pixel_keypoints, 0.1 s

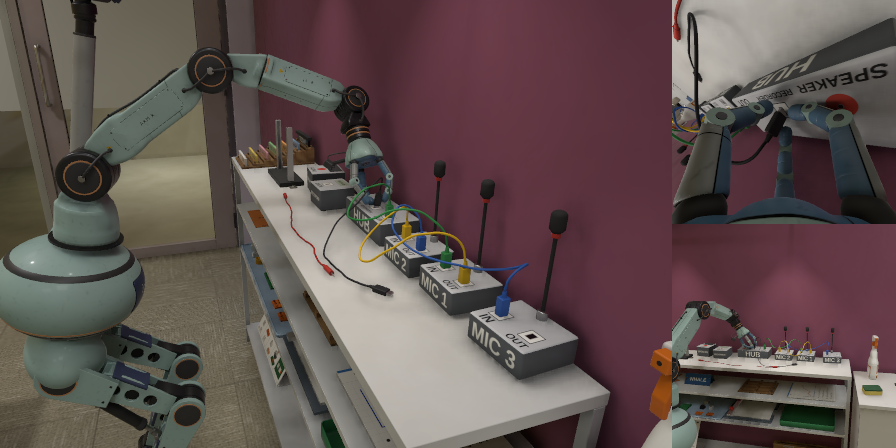R 89 -61 1161, 20 96 -19, 71 -1 71, 26, tips 0 -23 147, 12 7 143, -22 15 147. Base. Camera 424, 0 -94 -35

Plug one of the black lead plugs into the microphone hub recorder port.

R525393503526460498544461508t500500500i521512505m499497500 B500500500
